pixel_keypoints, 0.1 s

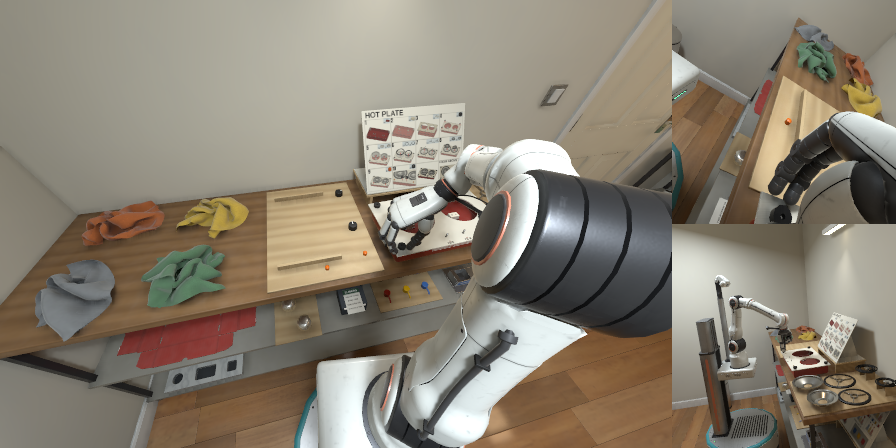R 200 67 680, 1 71 71, -100 4 -2, 28, tips 19 40 177, 33 89 178, 9 89 178, -14 58 93, -30 56 85. Base. Head -5 45. Camera 621, 0 -71 -71

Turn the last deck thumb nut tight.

R580492485576536487564536487t502503499i500500500m500500500r500500500l500500500 B500500500 E500499
